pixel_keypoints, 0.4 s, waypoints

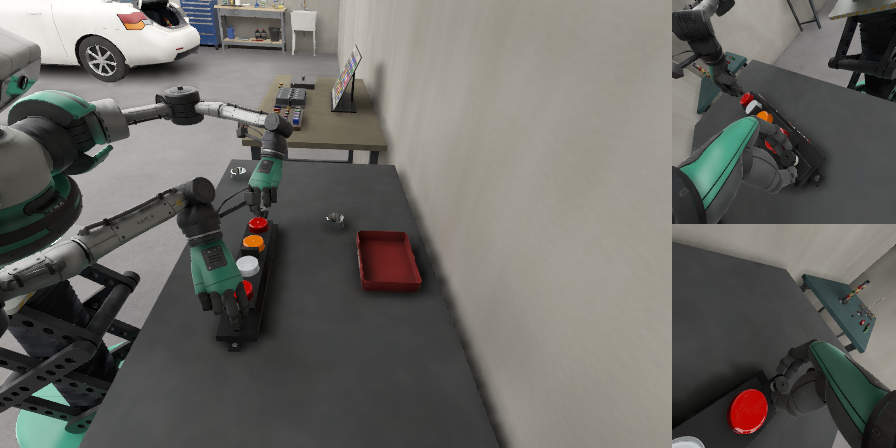R -193 157 641, -4 81 59, 51 52 -68, 24, tips 15 27 125, 24 67 125, 6 66 125, -10 40 66, -21 39 59. L -202 -45 921, -5 81 58, 27 -55 79, 24, tips 15 -27 125, 24 -66 125, 7 -66 125, -9 -40 65, -21 -39 59. Base. Camera 596, 5 -81 -58

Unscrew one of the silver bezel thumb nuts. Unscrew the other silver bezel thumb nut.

R388551501393613494402631505t500502500i500498500m500499500r500500500l501500499 L422415499427471491424478508t500490497i499507498m499506498r500500499l500500499 B500499500
